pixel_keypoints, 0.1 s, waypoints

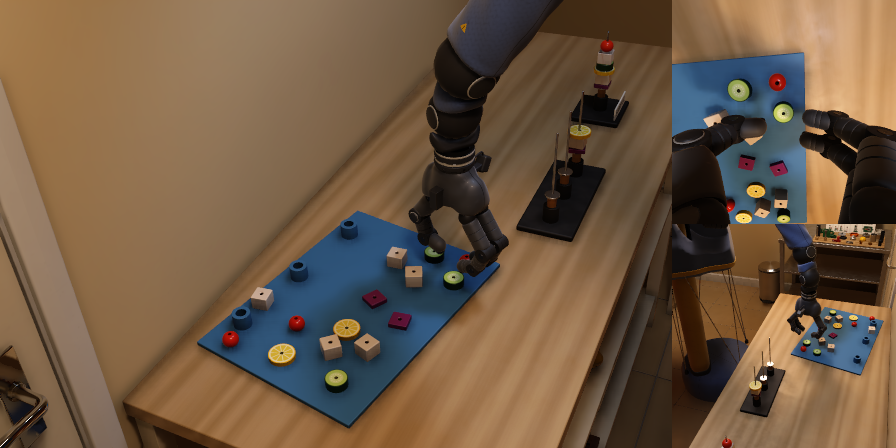R 189 54 1335, 8 81 58, 69 38 -62, 40, tips 0 -32 159, 15 31 160, -15 31 160. Base. Camera 897, -8 -81 -58

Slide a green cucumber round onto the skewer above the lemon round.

R617472510603553507630574510t500500500i500500500m500500500 B500500500
